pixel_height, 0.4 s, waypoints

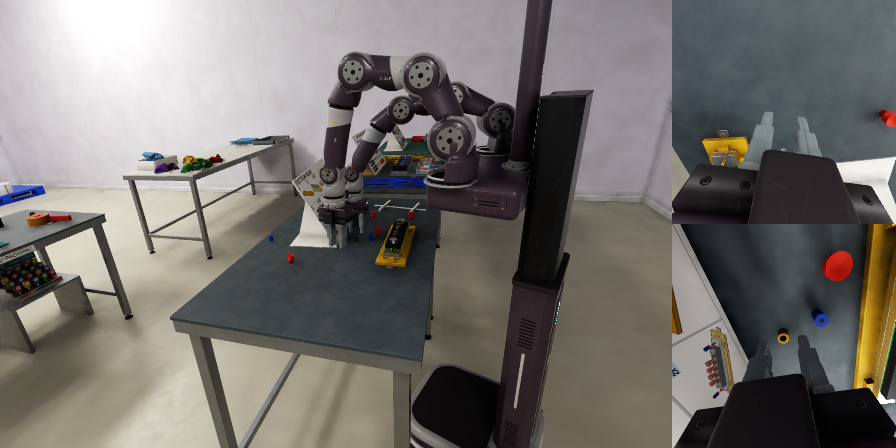R 43 514 1245, 1 100 0, 95 -1 -30, 34. L -27 446 981, 0 100 0, -84 0 54, 27. Base. Camera 569, -3 36 93, 100 7 0

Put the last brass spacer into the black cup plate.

R356237016500500501500 L337241122 B500500500
